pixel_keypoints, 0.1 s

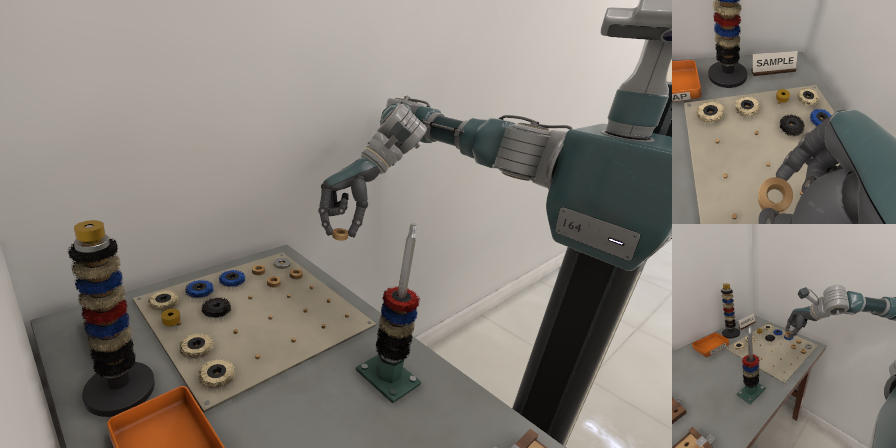R 8 9 791, -7 100 1, -100 -7 -3, 15, tips 15 25 125, 15 66 125, 6 44 68, -10 42 61, -21 41 55. Base. Camera 535, 8 -90 -43

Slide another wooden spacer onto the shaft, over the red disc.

R520386441521490440510489441t501506499i501493499m500500499r500500499l501500499 B500500500
